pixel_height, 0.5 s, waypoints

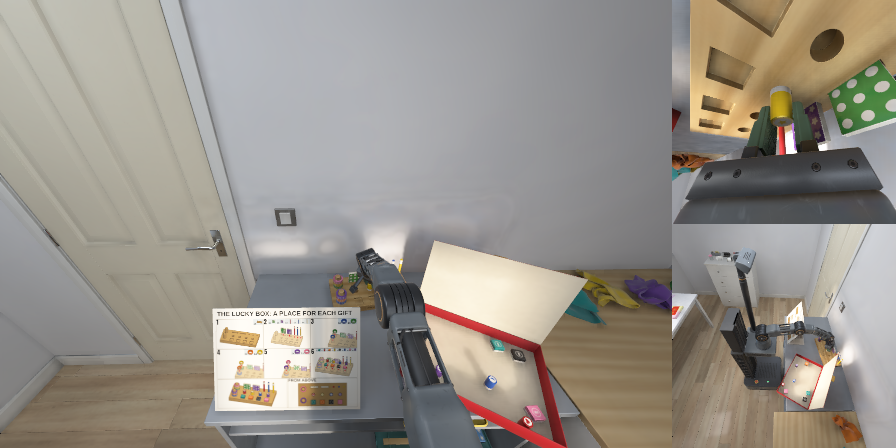R 156 741 701, 20 94 28, -81 0 58, 23. Base. Camera 808, 0 53 85, 100 0 0

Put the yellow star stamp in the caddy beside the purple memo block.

R370282056500500500495 B500500500
